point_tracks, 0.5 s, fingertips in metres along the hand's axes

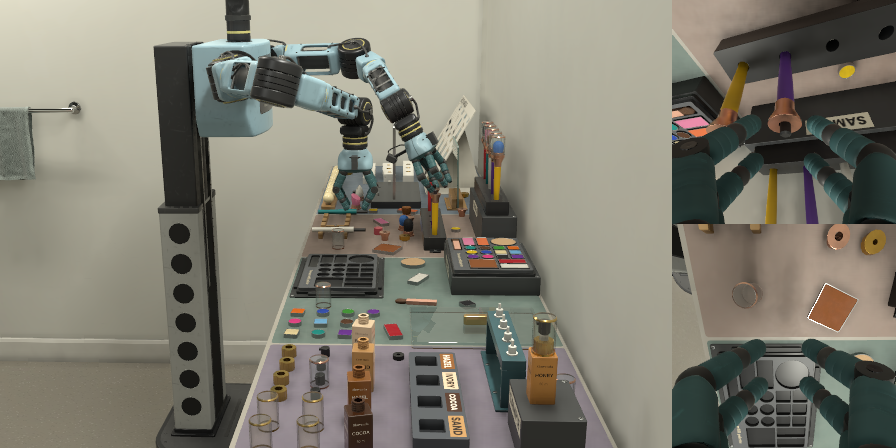R 48 -51 1931, 2 96 27, 100 0 -6, 28, tips 19 -22 131, 19 22 131, -19 22 131, -19 -22 131. L 260 -103 2022, 49 87 8, 32 -26 91, 36, tips 19 26 131, 19 -26 132, -19 -26 131, -19 26 131. Base. Camera 1424, -2 -96 -27
0: (354.2, 152.6, 1.898)
1: (344.9, 201.8, 1.932)
2: (365.0, 201.7, 1.929)
3 thumb: (0.019, -0.022, 0.131)
4 index: (0.019, 0.022, 0.131)
5 middle: (-0.019, 0.022, 0.131)
6 ring: (-0.019, -0.022, 0.131)
10: (415.3, 140.5, 2.013)
11: (440.6, 179.8, 2.048)
12: (436.1, 184.6, 1.997)
13 thumb: (0.019, 0.026, 0.131)
14 index: (0.019, -0.026, 0.132)
15 middle: (-0.019, -0.026, 0.131)
16 ring: (-0.019, 0.026, 0.131)
base: (0.000, 0.000, 0.000)

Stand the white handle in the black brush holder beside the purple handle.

0: (354.2, 152.5, 1.898)
1: (345.3, 201.8, 1.932)
2: (364.6, 201.6, 1.929)
3 thumb: (0.019, -0.021, 0.131)
4 index: (0.019, 0.021, 0.131)
6 ring: (-0.019, -0.021, 0.131)
10: (409.9, 130.8, 2.010)
11: (434.7, 170.6, 2.042)
12: (431.2, 174.4, 1.999)
13 thumb: (0.019, 0.021, 0.130)
14 index: (0.019, -0.018, 0.130)
15 middle: (-0.019, -0.019, 0.130)
16 ring: (-0.019, 0.019, 0.130)
